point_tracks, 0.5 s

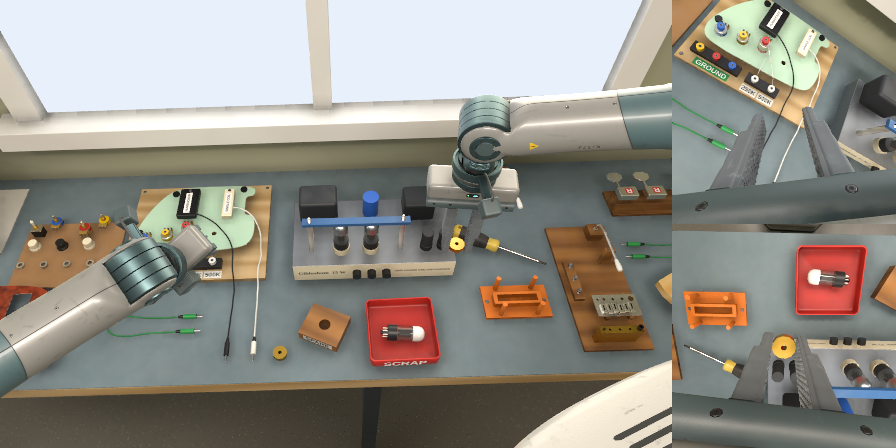R 206 33 915, 3 61 79, -99 -6 9, 26. L -240 61 928, 2 0 100, 75 -66 -1, 44. Base. Camera 957, -3 -61 -79
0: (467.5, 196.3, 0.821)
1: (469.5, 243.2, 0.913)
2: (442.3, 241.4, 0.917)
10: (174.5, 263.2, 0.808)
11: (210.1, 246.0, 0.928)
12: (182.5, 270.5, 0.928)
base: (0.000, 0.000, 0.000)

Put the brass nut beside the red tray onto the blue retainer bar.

0: (417.3, 140.7, 0.851)
1: (416.2, 188.6, 0.948)
2: (405.9, 192.9, 0.943)
10: (174.5, 263.1, 0.809)
11: (210.1, 245.9, 0.928)
12: (182.6, 270.4, 0.929)
